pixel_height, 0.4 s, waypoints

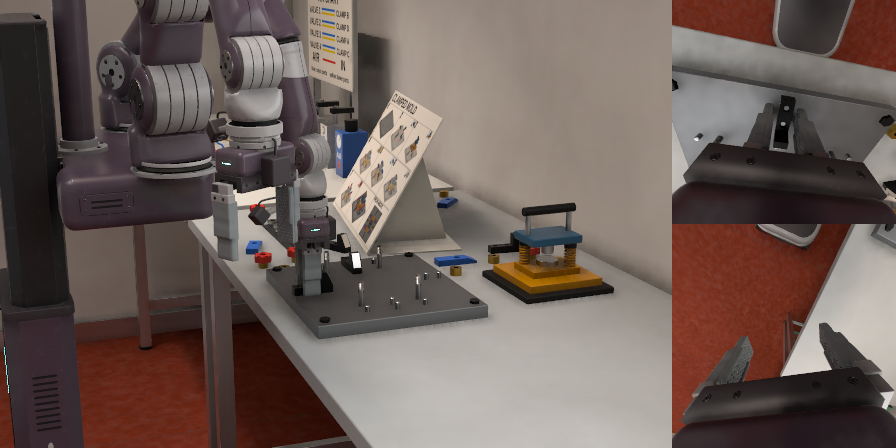R -103 363 1295, 0 100 0, 67 0 75, 94. L -54 555 1705, 0 100 -1, -31 1 95, 31. Base. Camera 592, 0 26 97, 100 1 0

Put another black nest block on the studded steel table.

R258240229 L307272058500500500500 B500500500
